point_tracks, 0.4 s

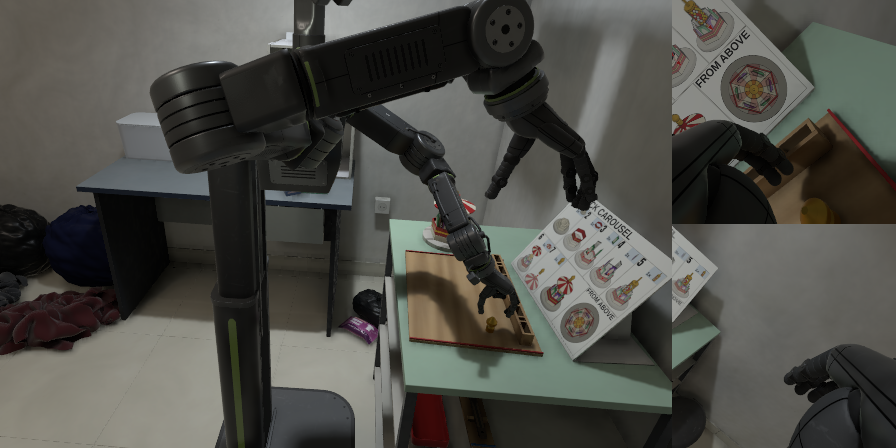R 241 -37 534, -5 89 46, 100 6 -1, 81, tips 13 -10 103, 18 89 104, 3 90 105, -11 90 102, -24 88 86. L 384 210 1059, -4 89 46, -100 -6 3, 50, tips 13 -8 105, 20 -71 105, 5 -71 106, -8 -34 55, -18 -33 49. Base. Camera 720, 5 -89 -45
0: (560.5, 92.0, 0.479)
1: (491.3, 190.5, 0.534)
2: (574.1, 195.4, 0.533)
3: (0.013, -0.010, 0.103)
4: (0.018, 0.089, 0.104)
5: (0.003, 0.090, 0.105)
6: (-0.011, 0.090, 0.102)
7: (-0.024, 0.088, 0.086)
10: (504.5, 268.1, 1.005)
11: (479.2, 308.9, 1.060)
12: (508.4, 310.8, 1.058)
13: (0.013, -0.008, 0.105)
14: (0.020, -0.071, 0.105)
15: (0.005, -0.071, 0.106)
16: (-0.008, -0.034, 0.055)
17: (-0.018, -0.033, 0.049)
base: (0.000, 0.000, 0.000)

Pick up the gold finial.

0: (560.5, 92.1, 0.479)
1: (491.2, 190.6, 0.534)
2: (574.1, 195.5, 0.533)
10: (501.0, 281.2, 1.021)
11: (479.2, 321.1, 1.076)
12: (501.7, 322.6, 1.075)
13: (0.012, -0.015, 0.105)
14: (0.020, -0.062, 0.105)
15: (0.005, -0.061, 0.106)
